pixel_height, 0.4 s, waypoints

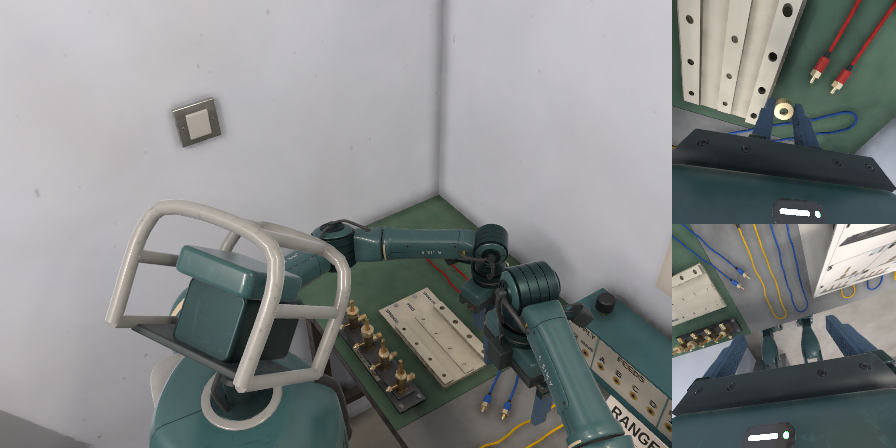R 200 829 594, 0 100 0, 39 0 -92, 110. L 226 1041 914, 0 100 0, 79 -1 62, 25. Base. Camera 1096, -5 64 77, 100 8 0

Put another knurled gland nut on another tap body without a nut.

R513384267 L453317089499434500489 B500500500
